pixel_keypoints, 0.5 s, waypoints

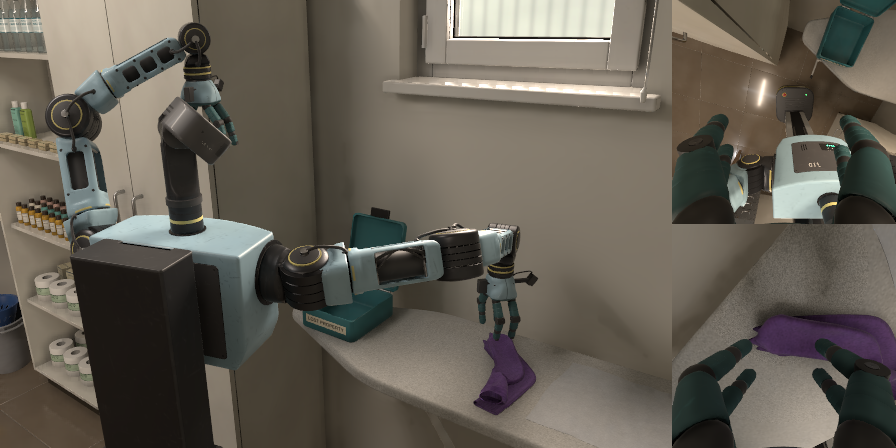R 382 242 1472, 2 95 32, 17 31 -94, 64, tips 19 -41 131, 19 40 131, -19 40 131, -19 -40 131. L -298 -191 1402, 3 94 34, 93 10 -36, 112, tips 19 66 131, 19 -66 131, -19 -66 131, -19 66 131. Base. Camera 1679, -3 -94 -34

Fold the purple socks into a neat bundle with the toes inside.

R661606519650660519665685520t500499500i500500500m500500500r500500500 L363293499393375499345371499 B500500500
